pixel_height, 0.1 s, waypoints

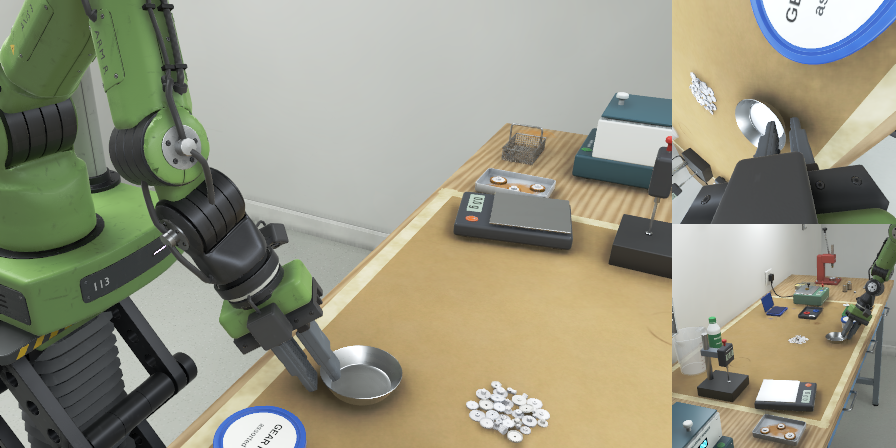R -16 453 557, 50 87 1, -87 50 -2, 18. Camera 475, 0 44 90, 100 0 0

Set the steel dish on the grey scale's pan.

R319369022500500500482
